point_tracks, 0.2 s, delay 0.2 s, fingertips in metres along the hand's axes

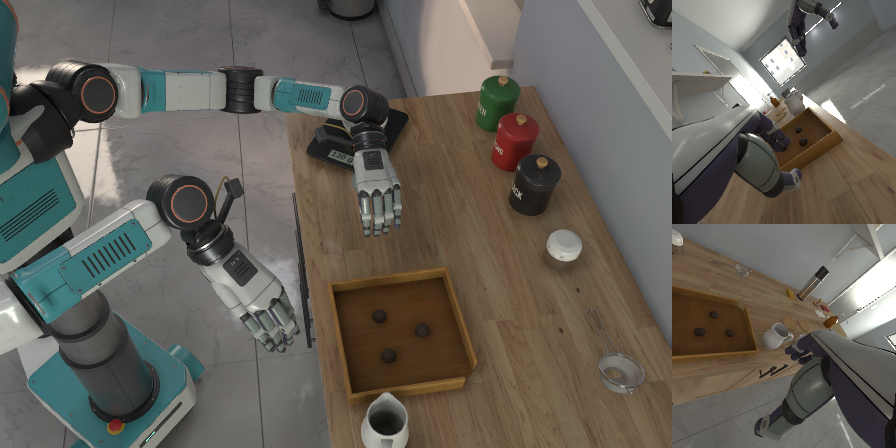R -108 130 944, 0 62 79, 80 47 -37, 93, tips 15 -10 122, 21 103 119, 4 105 123, -13 105 119, -28 101 98. L 59 0 1183, 3 90 43, -14 -42 90, 36, tips 15 -20 122, 21 -71 123, 4 -71 123, -12 -72 120, -29 -101 99. Camera 1027, 0 -62 -79
0: (253.6, 265.2, 0.850)
1: (233.1, 291.8, 0.965)
2: (291.3, 331.6, 0.923)
3 thumb: (0.015, -0.010, 0.122)
4 index: (0.021, 0.103, 0.119)
5 middle: (0.004, 0.105, 0.123)
6 ring: (-0.013, 0.105, 0.119)
7 little: (-0.028, 0.101, 0.098)
10: (366.2, 162.0, 1.132)
11: (364.1, 217.0, 1.209)
12: (369.6, 229.7, 1.158)
13 thumb: (0.015, -0.020, 0.122)
14 index: (0.021, -0.071, 0.123)
15 middle: (0.004, -0.071, 0.123)
16 ring: (-0.012, -0.072, 0.120)
17 little: (-0.029, -0.101, 0.099)

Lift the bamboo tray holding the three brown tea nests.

0: (253.6, 265.2, 0.850)
1: (233.1, 291.7, 0.965)
2: (291.4, 331.6, 0.924)
10: (368.3, 191.1, 1.101)
11: (366.9, 250.1, 1.166)
12: (368.9, 261.4, 1.116)
13 thumb: (0.015, -0.024, 0.122)
16 ring: (-0.013, -0.071, 0.120)
17 little: (-0.029, -0.098, 0.101)
